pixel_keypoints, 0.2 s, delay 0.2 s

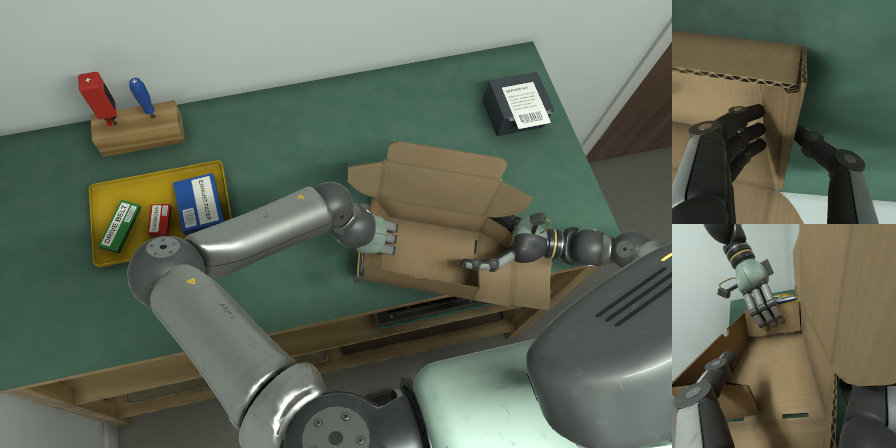R 276 22 1206, -98 -11 16, 17 -88 44, 110, tips 0 -65 145, 23 64 147, 0 63 147, -23 63 147. L 69 28 1232, 17 11 98, -98 -12 18, 30, tips 0 18 143, 23 -30 146, 0 -29 146, -23 -29 146. Base. Camera 2004, 0 -41 -91

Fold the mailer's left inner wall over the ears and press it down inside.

R693525502631556504635475500t500502501i500498500m500499500r500500500 L518528493520508492545516488t500508501i500495501m500504501r500504501 B500500500
